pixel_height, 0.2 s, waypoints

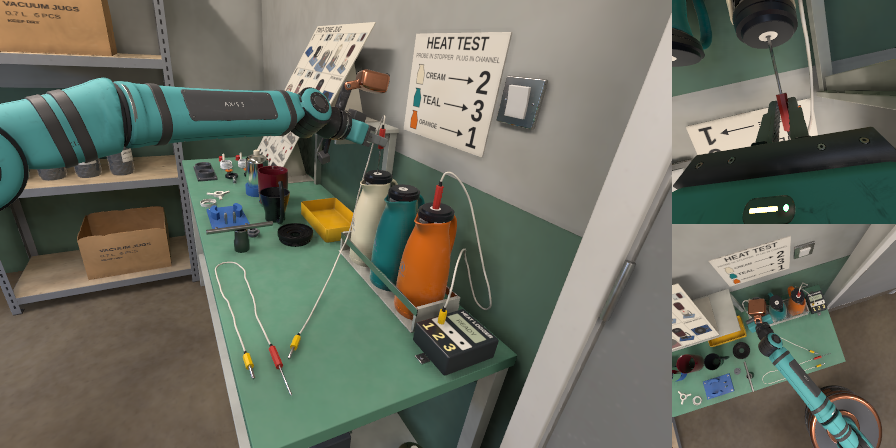R 121 202 920, 79 34 52, -55 0 84, 14. Camera 552, 2 43 90, 100 -5 0

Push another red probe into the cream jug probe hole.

R378141347500500500486
